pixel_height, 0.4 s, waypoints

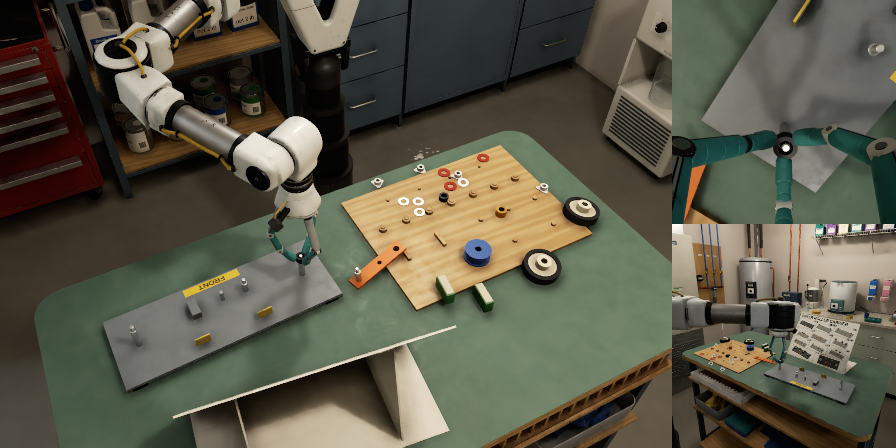R -92 993 843, -2 100 0, -56 -1 83, 16, tips 0 -13 199, 13 8 199, -13 7 199. Base. Camera 1066, -2 73 68, 100 2 0

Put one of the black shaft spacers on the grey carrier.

R301265041500500500485t500507498i486493495m511494496 B500500500
